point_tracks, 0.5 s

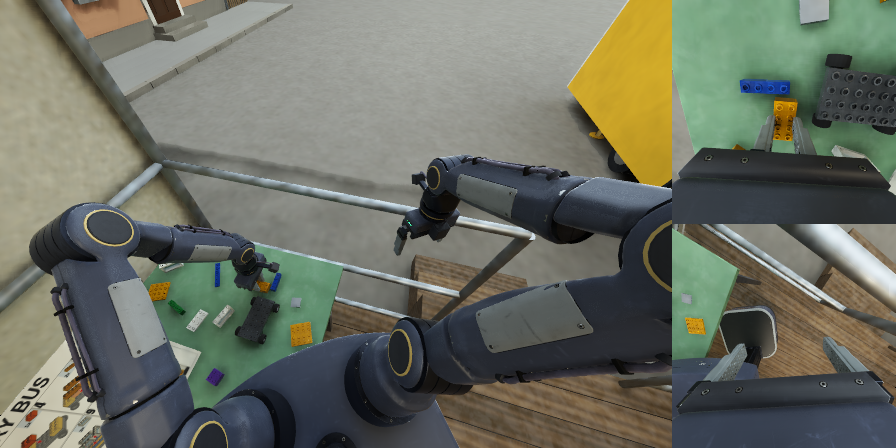R 212 49 610, 0 62 78, 94 -27 21, 110. L -266 205 822, 0 62 78, -25 76 -60, 25. Base. Camera 805, 0 -62 -79
0: (432.8, 211.3, 0.516)
1: (395.2, 249.5, 0.597)
2: (439.2, 235.2, 0.624)
10: (247.9, 265.9, 0.728)
11: (254.9, 288.5, 0.808)
12: (260.6, 276.8, 0.835)
base: (0.000, 0.000, 0.000)

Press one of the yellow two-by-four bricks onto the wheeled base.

0: (432.9, 211.4, 0.516)
1: (395.2, 249.6, 0.596)
2: (439.2, 235.2, 0.624)
10: (245.5, 269.7, 0.653)
11: (255.2, 290.5, 0.742)
12: (258.2, 284.6, 0.754)
